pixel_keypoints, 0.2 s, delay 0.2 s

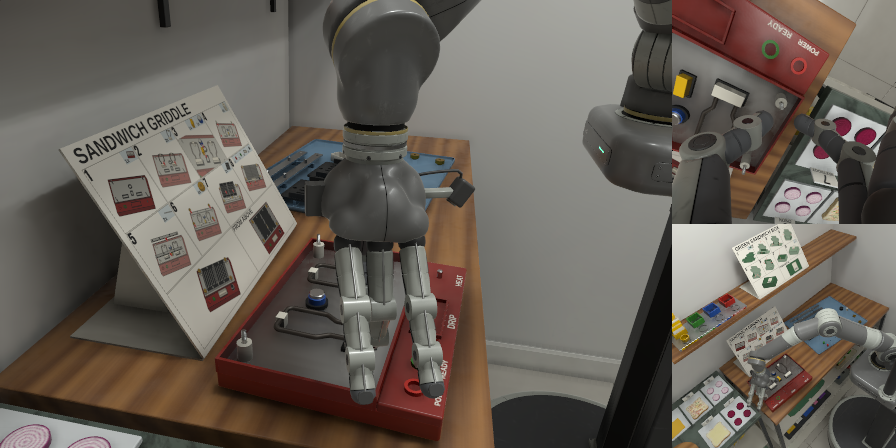R 32 101 548, -2 93 36, 16 36 -92, 23, tips 0 -24 176, 30 120 161, 0 22 178, -30 124 158. Base. Camera 1301, 3 -91 -42

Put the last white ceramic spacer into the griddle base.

R535476518526616521535652512t500497500i500505496m500503500r500501499
